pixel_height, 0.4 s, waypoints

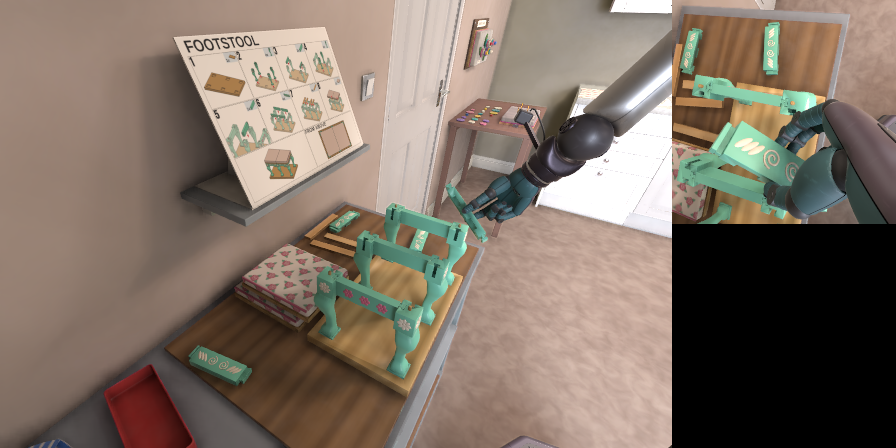R 289 367 612, -82 57 -10, 39 67 64, 33, tips 14 22 124, 23 70 125, 6 71 126, -10 43 56, -22 42 51. Base. Camera 659, 1 55 84, 100 -1 0

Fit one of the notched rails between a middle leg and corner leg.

R450230292475543530485t501517496i500492498m500491497r500499500l501500500
